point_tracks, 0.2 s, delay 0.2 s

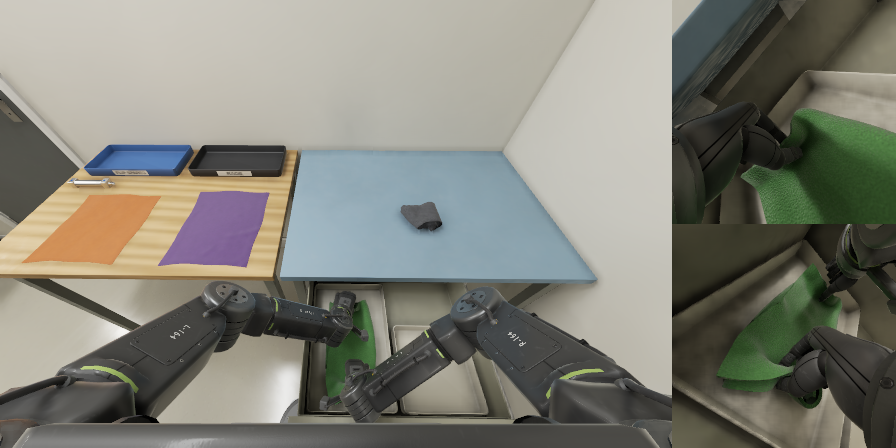R 41 444 672, 0 81 59, 1 -59 81, 0, tips 4 28 104, 14 43 105, 6 38 53, -9 36 47, -18 35 42. L 44 281 808, 4 53 85, -27 82 -50, 0, tips 20 -28 105, 14 -44 106, 6 -37 53, -8 -36 47, -18 -35 43. Base. Head 0 50. Camera 834, 0 -64 -77
0: (351.4, 361.5, 0.601)
1: (350.0, 386.0, 0.663)
2: (349.7, 377.8, 0.680)
3: (0.004, 0.028, 0.104)
4: (0.014, 0.043, 0.105)
5: (0.006, 0.038, 0.053)
6: (-0.009, 0.036, 0.047)
7: (-0.018, 0.035, 0.042)
10: (348.4, 297.0, 0.706)
11: (347.5, 309.6, 0.803)
12: (348.9, 303.7, 0.813)
13: (0.020, -0.028, 0.105)
14: (0.014, -0.044, 0.106)
15: (0.006, -0.037, 0.053)
16: (-0.008, -0.036, 0.047)
17: (-0.018, -0.035, 0.043)
base: (0.000, 0.000, 0.000)
head: (0.001, 0.874)

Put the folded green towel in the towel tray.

0: (351.4, 360.6, 0.603)
1: (349.9, 384.9, 0.666)
2: (349.7, 376.9, 0.682)
3: (0.015, 0.047, 0.097)
4: (0.017, 0.028, 0.097)
6: (-0.009, 0.037, 0.046)
7: (-0.018, 0.034, 0.043)
10: (348.7, 296.8, 0.707)
11: (347.8, 309.4, 0.804)
12: (349.2, 303.5, 0.814)
13: (0.014, -0.047, 0.097)
14: (0.018, -0.023, 0.096)
16: (-0.009, -0.035, 0.047)
